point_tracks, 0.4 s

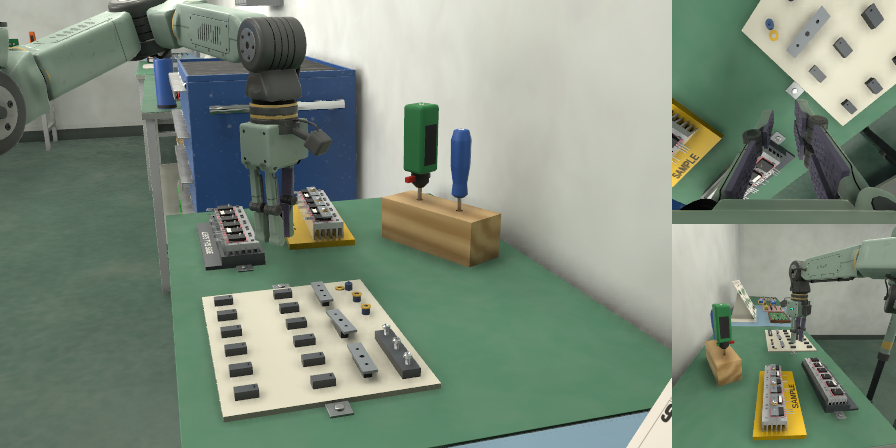R -81 4 942, 1 95 30, -56 25 -79, 25. Base. Camera 1130, -1 -95 -30
0: (274.0, 140.3, 0.906)
1: (286.8, 221.8, 0.960)
2: (266.7, 230.1, 0.925)
base: (0.000, 0.000, 0.000)

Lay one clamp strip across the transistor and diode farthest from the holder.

0: (306.1, 152.0, 0.852)
1: (324.1, 240.0, 0.897)
2: (292.5, 244.9, 0.879)
